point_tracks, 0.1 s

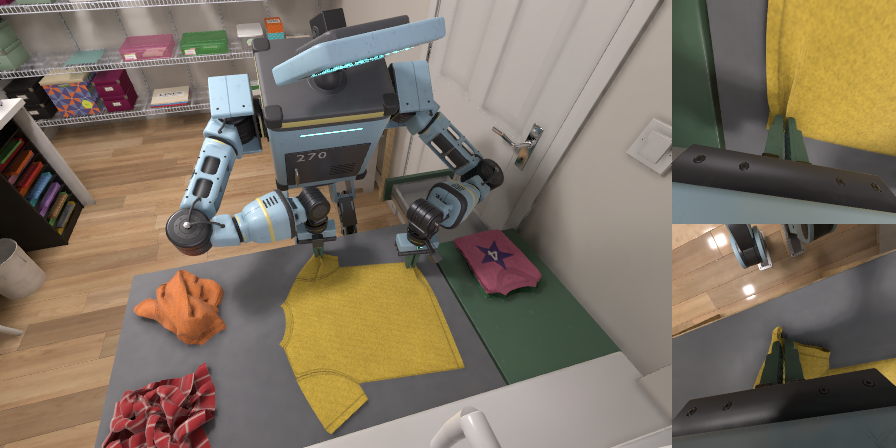R -55 90 986, 2 69 72, 99 -10 7, 5. L 229 122 956, -1 69 72, -99 9 -9, 5. Base. Camera 1553, 0 -69 -73
0: (315.2, 225.3, 0.899)
1: (313.8, 251.7, 0.985)
2: (321.6, 250.8, 0.987)
10: (417.1, 236.9, 0.869)
11: (405.4, 263.0, 0.955)
12: (413.3, 262.2, 0.957)
base: (0.000, 0.000, 0.000)

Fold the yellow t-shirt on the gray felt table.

0: (315.0, 226.0, 0.901)
1: (313.1, 252.3, 0.987)
2: (321.5, 251.4, 0.989)
10: (416.6, 237.6, 0.871)
11: (404.6, 263.5, 0.957)
12: (413.0, 262.7, 0.959)
